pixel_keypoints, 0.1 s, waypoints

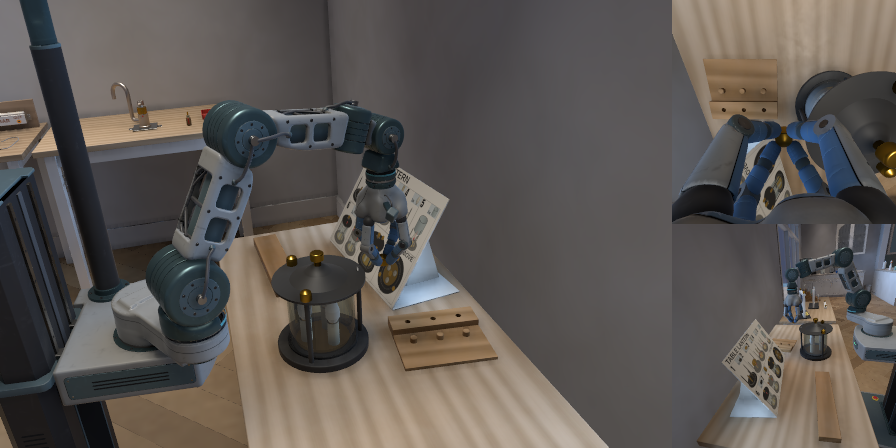R 97 64 1179, 6 90 43, -80 -22 56, 18, tips 0 -19 157, 18 0 156, 0 19 157, -19 0 156. Base. Camera 785, -5 -90 -43

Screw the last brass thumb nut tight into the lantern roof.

R521450505529529513518528497t500508496i487500494m500487494r513500494 B500500501
